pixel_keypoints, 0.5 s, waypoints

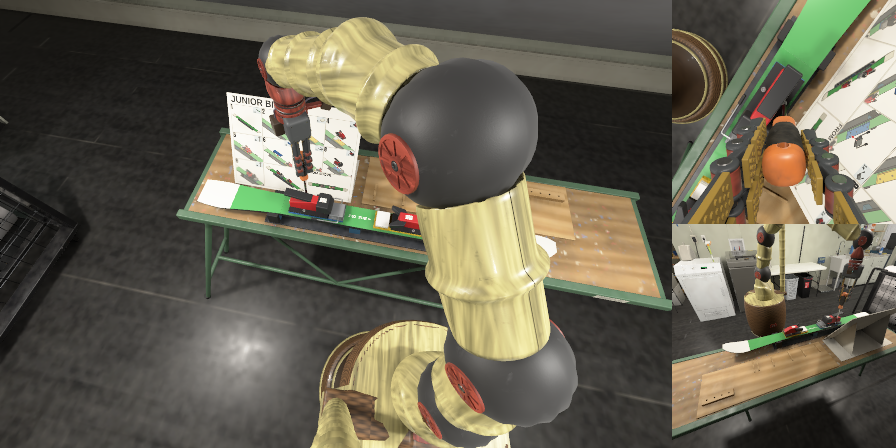R -93 -161 768, 1 46 89, -42 -80 42, 31. Base. Camera 867, 0 -46 -89

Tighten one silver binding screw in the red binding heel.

R459361512468420513461403508 B500500500
